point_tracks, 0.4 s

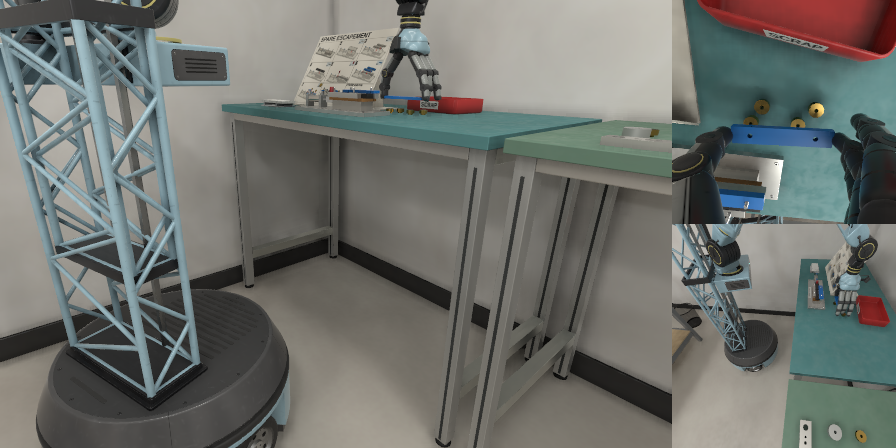R 213 -403 1201, -2 94 35, 70 26 -67, 134, tips 0 -81 176, 30 95 176, 0 76 179, -30 94 176. Base. Camera 951, 1 -94 -35
0: (407.5, 48.9, 1.158)
1: (384.7, 90.7, 1.252)
2: (425.7, 92.7, 1.149)
3: (0.000, -0.081, 0.176)
4: (0.030, 0.095, 0.176)
5: (0.000, 0.076, 0.179)
6: (-0.030, 0.094, 0.176)
base: (0.000, 0.000, 0.000)

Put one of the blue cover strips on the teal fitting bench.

0: (405.7, 60.0, 1.169)
1: (385.4, 100.9, 1.258)
2: (422.0, 103.2, 1.164)
3: (0.000, -0.067, 0.179)
5: (0.000, 0.055, 0.181)
